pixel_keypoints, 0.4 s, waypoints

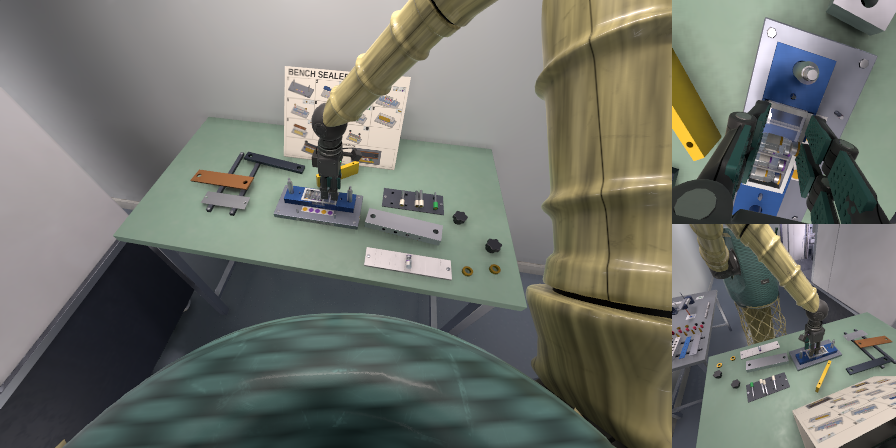R -15 -107 837, 0 59 81, -18 79 -58, 37. Base. Head -3 54. Camera 695, 0 -59 -81

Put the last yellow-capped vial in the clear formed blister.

R493408517496444512492460519 B500500500
